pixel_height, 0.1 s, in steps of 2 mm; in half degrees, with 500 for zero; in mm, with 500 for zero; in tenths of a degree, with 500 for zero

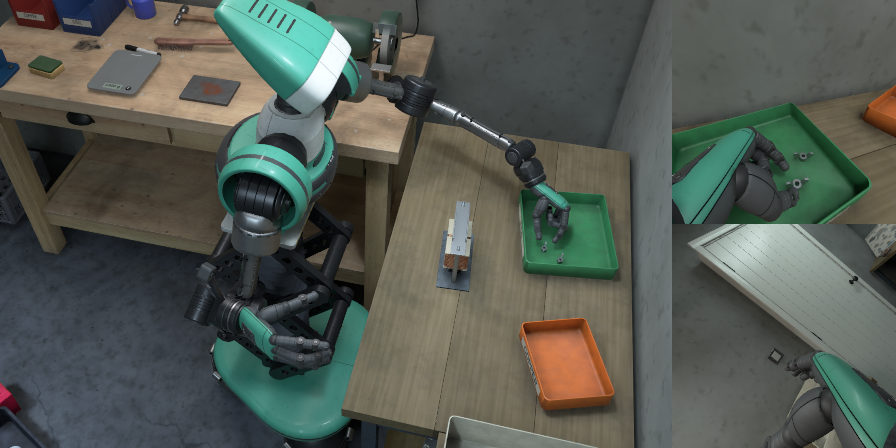R -50 1020 737, 98 -7 19, 18 -7 -98, 96, tips 15 -12 123, 21 106 124, 4 106 125, -13 107 122, -28 104 102. L 509 1357 1236, -15 81 -56, -96 1 27, 13, tips 15 -26 124, 15 -65 126, 7 -44 68, -10 -41 59, -22 -41 53. Base. Camera 2247, -1 73 69, 100 2 0

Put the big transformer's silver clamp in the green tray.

R316321613 L547225464500500500524t500517500i500482500m500500501r500501504l501502504 B500500500
